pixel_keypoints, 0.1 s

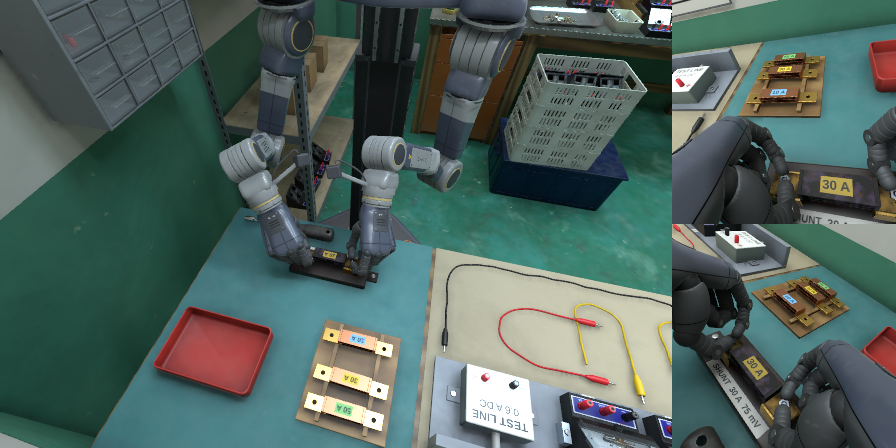R -59 65 724, 36 52 77, 25 74 -62, 0, tips 18 35 106, 19 56 108, 7 43 67, -10 40 59, -21 40 54. L 35 85 706, -36 67 65, -25 -74 62, 0, tips 18 -36 106, 20 -56 108, 7 -43 67, -9 -40 60, -21 -40 54. Base. Camera 633, 0 -64 -77

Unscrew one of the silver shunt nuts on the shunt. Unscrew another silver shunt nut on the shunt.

R445503499470537504474551498t501507497i502492496m500500497r500501498l500501498 L539499503513550502517566497t501494496i501508496m500500497r499499497l500500498 B500500500
